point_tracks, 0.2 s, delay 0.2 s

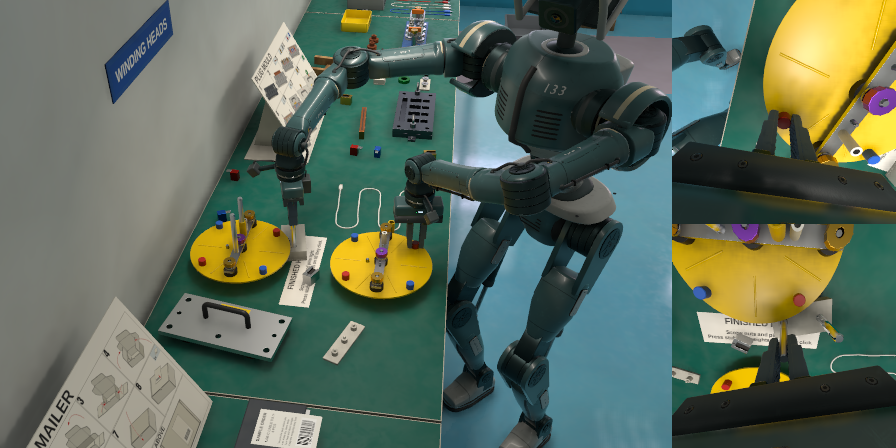R -103 -14 1712, 0 80 60, -15 -59 79, 11. L 191 44 1722, 0 80 60, -100 1 -1, 17. Base. Camera 1135, 0 -80 -60
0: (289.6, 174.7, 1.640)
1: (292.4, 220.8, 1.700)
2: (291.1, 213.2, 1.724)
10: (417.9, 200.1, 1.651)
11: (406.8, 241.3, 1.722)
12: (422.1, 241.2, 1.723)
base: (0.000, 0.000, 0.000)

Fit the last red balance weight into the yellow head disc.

0: (290.3, 144.4, 1.584)
1: (293.5, 191.8, 1.649)
2: (291.4, 187.1, 1.664)
10: (418.0, 200.0, 1.651)
11: (410.3, 241.2, 1.722)
12: (418.6, 241.1, 1.722)
